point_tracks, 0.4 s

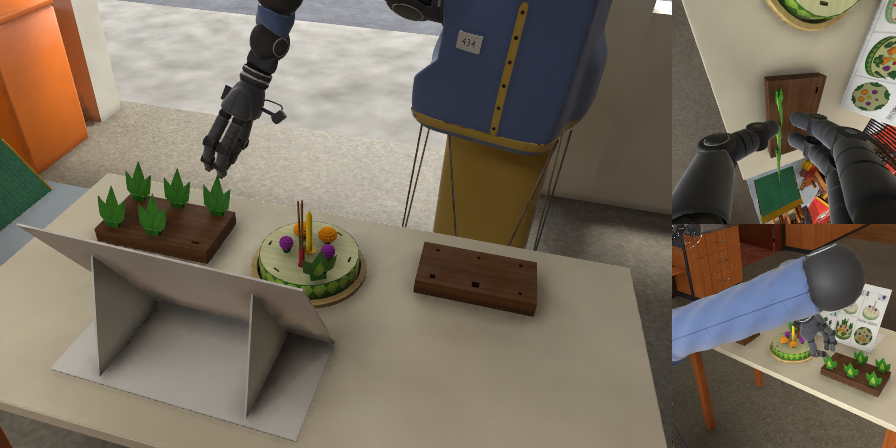R -236 -123 1153, -42 86 30, -25 21 -94, 12, tips 0 -18 176, 15 17 178, -15 17 178. Base. Camera 1542, 2 -80 -60
0: (241.5, 109.3, 1.117)
1: (223.6, 162.2, 1.168)
2: (216.6, 164.0, 1.138)
3: (0.000, -0.018, 0.176)
4: (0.015, 0.017, 0.178)
5: (-0.015, 0.017, 0.178)
base: (0.000, 0.000, 0.000)

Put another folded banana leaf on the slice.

0: (239.2, 112.4, 1.120)
1: (222.2, 164.8, 1.175)
2: (213.6, 167.0, 1.138)
3: (0.000, -0.022, 0.176)
4: (0.015, 0.020, 0.178)
5: (-0.015, 0.020, 0.178)
